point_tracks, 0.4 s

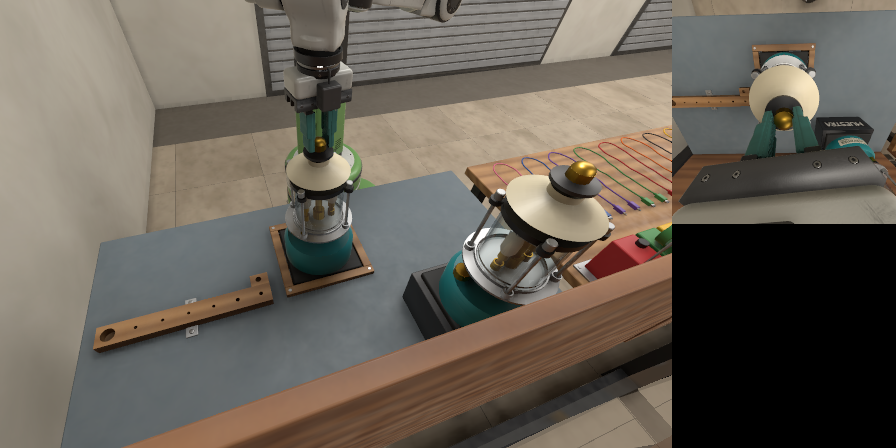R -31 -148 550, -4 66 75, 88 -33 34, 27. Base. Camera 637, 4 -67 -75
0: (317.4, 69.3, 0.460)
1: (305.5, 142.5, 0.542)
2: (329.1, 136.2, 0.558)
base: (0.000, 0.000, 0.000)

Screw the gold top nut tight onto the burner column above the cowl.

0: (318.2, 69.8, 0.460)
1: (300.8, 138.8, 0.549)
2: (335.6, 140.6, 0.550)
